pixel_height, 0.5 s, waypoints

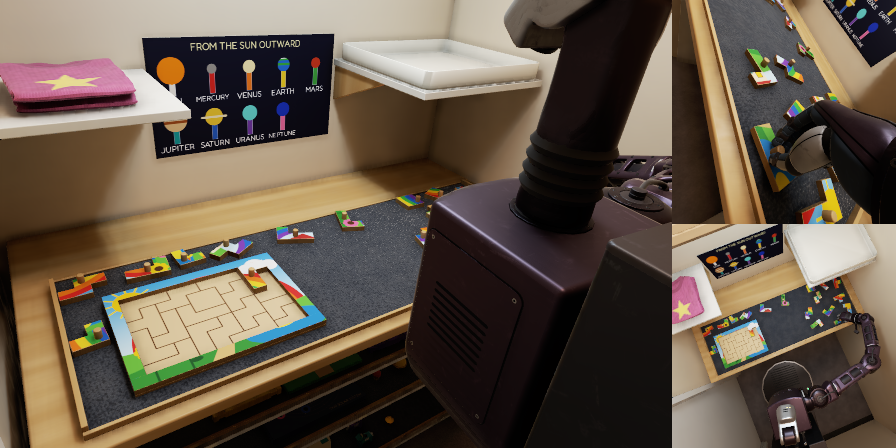R 467 532 924, 0 100 0, -95 0 30, 6, tips 13 29 105, 20 48 105, 5 48 105, -8 35 52, -17 34 47. Base. Camera 572, 3 49 87, 100 -7 0

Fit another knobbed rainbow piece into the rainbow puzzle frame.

R513229074500501500494t500504499i500498499m500498499r500500500l500500500
